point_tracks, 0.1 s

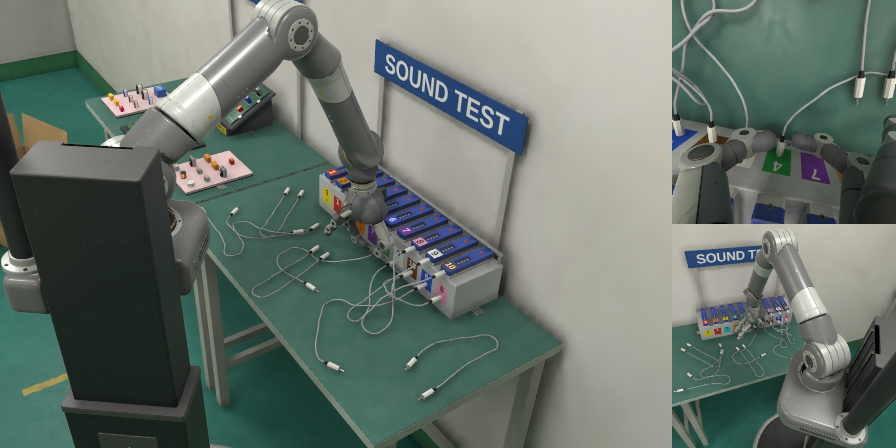R 83 63 1768, 9 83 54, -64 -37 67, 18, tips 0 -22 158, 30 124 157, 0 20 160, -30 120 161. Base. Camera 1912, 1 -82 -57
0: (364.8, 207.7, 1.703)
1: (373.2, 251.3, 1.755)
2: (363.0, 245.4, 1.781)
3: (0.000, -0.022, 0.158)
4: (0.030, 0.124, 0.157)
5: (0.000, 0.020, 0.160)
6: (-0.030, 0.120, 0.161)
base: (0.000, 0.000, 0.000)

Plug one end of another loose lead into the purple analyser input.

0: (350.5, 205.2, 1.691)
1: (358.3, 248.4, 1.749)
2: (346.5, 242.7, 1.771)
3: (0.000, -0.021, 0.158)
6: (-0.030, 0.124, 0.157)
